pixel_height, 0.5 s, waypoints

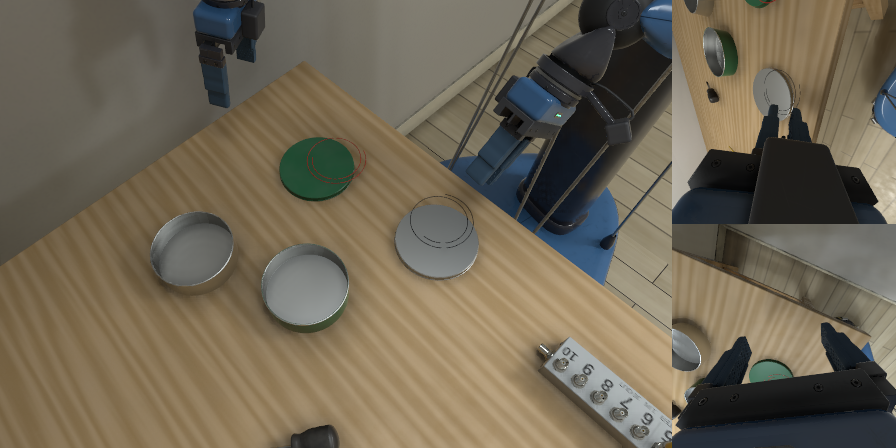R -172 509 540, -14 99 -8, 25 11 96, 94. L 168 536 377, -53 77 -37, 63 64 44, 17. Camera 605, -4 87 49, 100 5 0

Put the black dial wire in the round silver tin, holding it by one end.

R236087070 L479182042
